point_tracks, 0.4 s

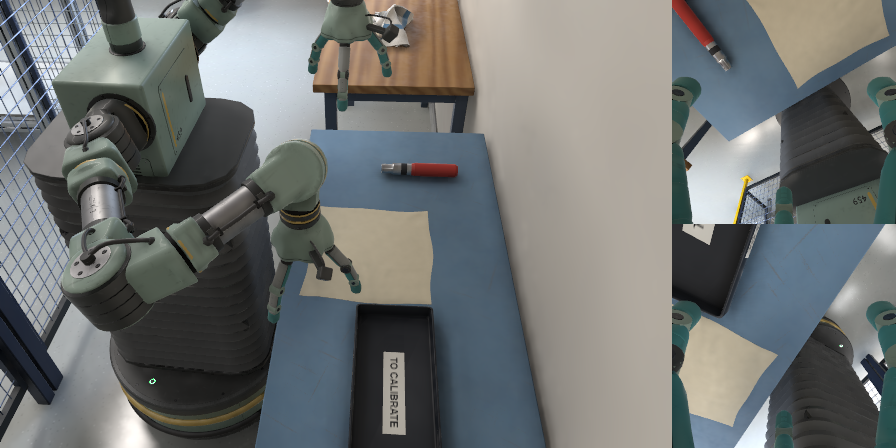R -49 96 937, 2 72 70, -99 -6 10, 142, tips 0 -81 147, 70 40 147, -70 40 147. L 21 -267 1056, 2 72 69, -12 69 -71, 142, tips 0 81 147, 70 -41 147, -70 -41 147. Base. Camera 1661, -2 -72 -69
0: (300.7, 229.6, 0.854)
1: (354.4, 285.1, 0.929)
2: (257.0, 277.7, 0.945)
3: (0.000, -0.081, 0.147)
4: (0.070, 0.040, 0.147)
5: (-0.070, 0.040, 0.147)
10: (346.2, 15.9, 0.973)
11: (341.5, 102.4, 0.998)
12: (350.8, 57.6, 1.114)
13: (0.000, 0.081, 0.147)
14: (0.070, -0.041, 0.147)
15: (-0.070, -0.041, 0.147)
base: (0.000, 0.000, 0.000)

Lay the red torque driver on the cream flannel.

0: (300.6, 232.8, 0.858)
1: (345.1, 287.1, 0.935)
2: (265.7, 281.0, 0.948)
3: (0.000, -0.065, 0.146)
4: (0.053, 0.031, 0.146)
5: (-0.053, 0.031, 0.146)
10: (365.2, 33.7, 1.017)
11: (361.3, 111.6, 1.054)
12: (366.4, 75.2, 1.148)
13: (0.000, 0.065, 0.147)
14: (0.052, -0.031, 0.147)
15: (-0.052, -0.031, 0.147)
